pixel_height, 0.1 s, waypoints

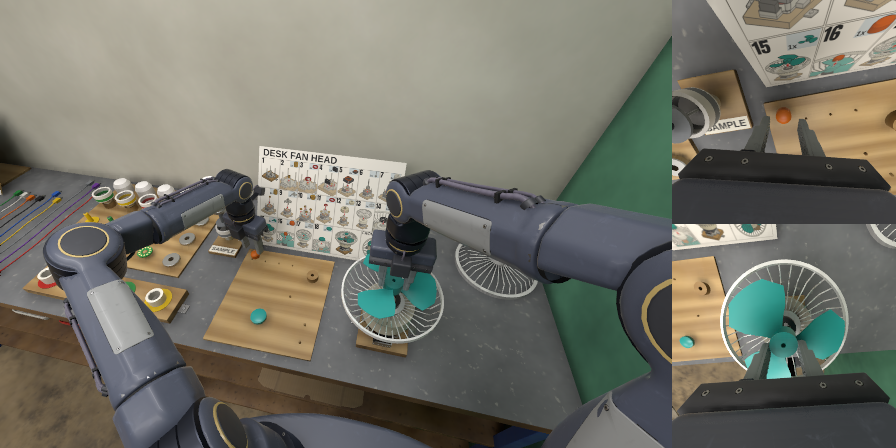R 118 505 335, 0 100 0, 98 0 -21, 39. L -243 658 557, 0 100 0, 89 0 -45, 40. Base. Camera 711, 0 71 70, 100 0 0

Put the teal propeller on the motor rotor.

R393282200500500500490 L252246053500501500500 B501500500
